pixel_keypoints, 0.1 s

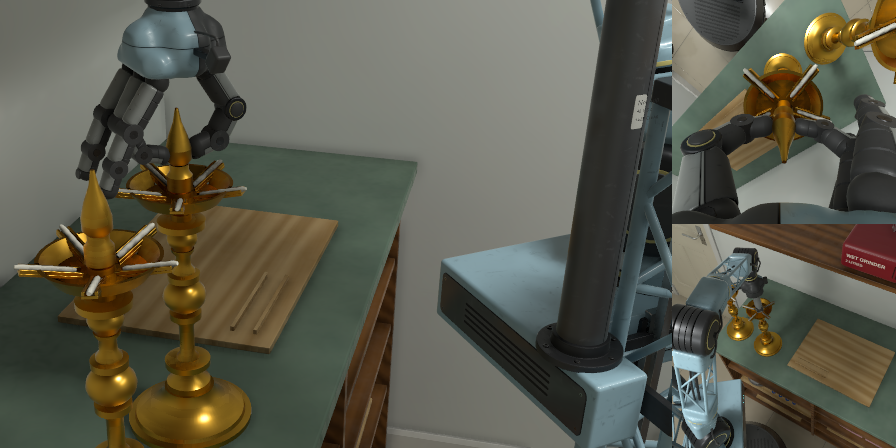R -182 -77 1068, -4 90 42, -81 22 -54, 23, tips 0 -24 157, 30 99 175, 0 22 159, -30 99 175. Base. Camera 756, 3 -90 -43

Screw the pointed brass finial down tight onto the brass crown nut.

R340247499356398492332400507t500513494i500500500m500479490r500500500 B500500500
